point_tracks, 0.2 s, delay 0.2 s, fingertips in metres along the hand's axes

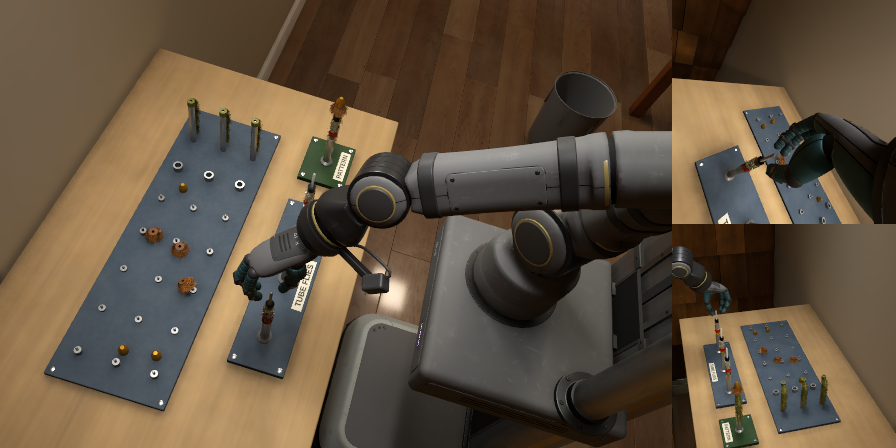R -82 80 707, -16 52 84, -97 6 -23, 20, tips 13 23 104, 20 56 105, 6 56 105. Base. Camera 802, 16 -52 -84
0: (276.6, 239.6, 0.606)
1: (285.2, 285.8, 0.711)
2: (253.2, 288.6, 0.702)
3 thumb: (0.013, 0.023, 0.104)
4 index: (0.020, 0.056, 0.105)
5 middle: (0.006, 0.056, 0.105)
base: (0.000, 0.000, 0.000)

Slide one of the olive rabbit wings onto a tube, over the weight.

0: (257.6, 156.4, 0.639)
1: (268.7, 212.2, 0.744)
2: (237.6, 214.0, 0.735)
3 thumb: (0.013, 0.023, 0.105)
4 index: (0.020, 0.057, 0.105)
base: (0.000, 0.000, -0.001)
